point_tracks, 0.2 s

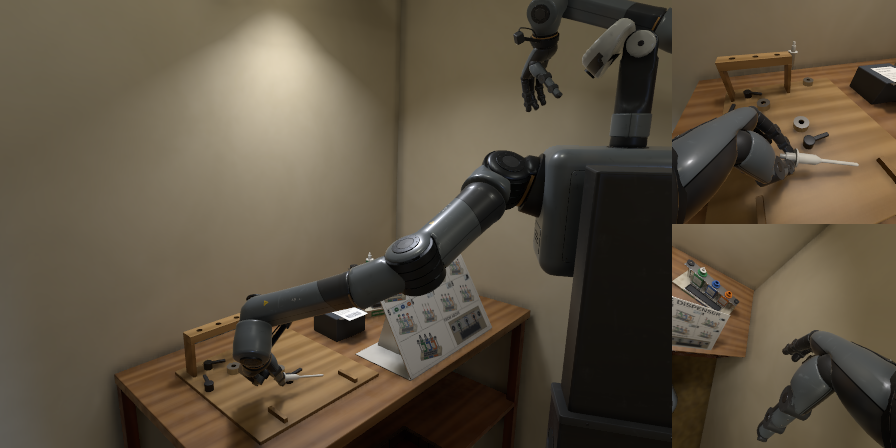R 540 -322 1209, 36 93 3, -11 1 99, 96, tips 17 -13 122, 29 106 123, 6 107 125, -18 107 121. L -138 362 1086, 47 73 50, 72 1 -70, 0, tips 16 -34 123, 24 -56 125, 6 -45 63, -13 -42 57. Base. Camera 653, -1 -97 -23
0: (526.8, 55.3, 1.205)
1: (556.0, 92.5, 1.151)
2: (531.1, 104.7, 1.267)
3: (0.017, -0.013, 0.122)
4: (0.029, 0.106, 0.123)
5: (0.006, 0.107, 0.125)
6: (-0.018, 0.107, 0.121)
10: (246.7, 347.5, 1.027)
11: (278.5, 379.1, 1.079)
12: (273.1, 377.0, 1.093)
13: (0.016, -0.034, 0.123)
14: (0.024, -0.056, 0.125)
15: (0.006, -0.045, 0.063)
16: (-0.013, -0.042, 0.057)
base: (0.000, 0.000, 0.000)

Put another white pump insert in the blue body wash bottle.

0: (526.7, 55.4, 1.205)
1: (555.8, 92.6, 1.152)
2: (531.0, 104.8, 1.267)
4: (0.029, 0.106, 0.124)
10: (251.3, 334.1, 1.060)
11: (281.2, 369.3, 1.102)
12: (276.8, 366.8, 1.118)
13: (0.019, -0.044, 0.120)
14: (0.023, -0.047, 0.121)
16: (-0.013, -0.041, 0.058)
